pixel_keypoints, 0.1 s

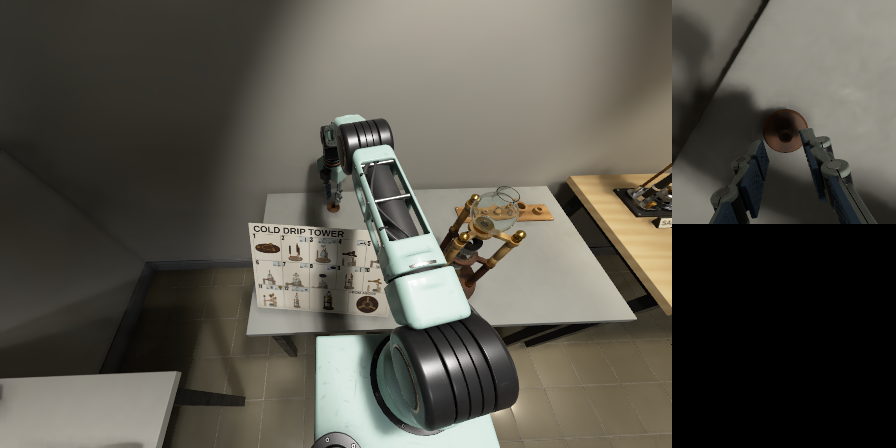R -12 -107 1031, -1 58 82, 78 51 -36, 36. Base. Camera 1575, 0 -58 -82

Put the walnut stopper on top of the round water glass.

R496431517492458516501468516 B500500500
